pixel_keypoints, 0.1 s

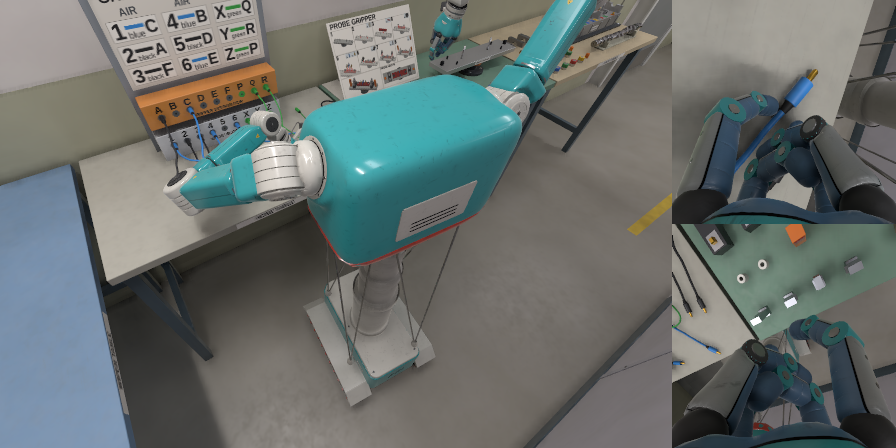R 328 -558 1067, -16 51 85, 72 65 -25, 0, tips 0 18 95, 15 0 123, 0 -16 66, -15 0 123. L -99 -185 1082, 49 49 73, 86 -41 -30, 0, tips 0 -18 95, 15 0 123, 0 16 67, -15 0 123. Base. Camera 1597, 1 -62 -78

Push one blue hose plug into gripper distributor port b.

R614190500t500505489i500500500m500500509r500500500 L450385509474417508469422508t500494490i500500499m500500509r499500500 B500500500
